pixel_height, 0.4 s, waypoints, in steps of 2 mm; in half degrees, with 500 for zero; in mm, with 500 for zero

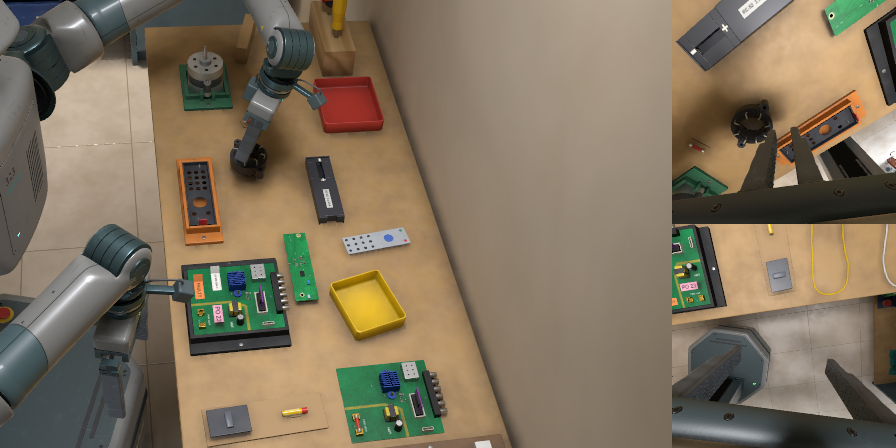R -188 1257 832, 0 100 0, -11 0 -99, 128. L -48 1334 1402, -28 96 -2, -26 -10 -96, 22. Camera 2207, 7 73 67, 100 -10 0

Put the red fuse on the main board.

R128369475500500500500 L248103436508442516500
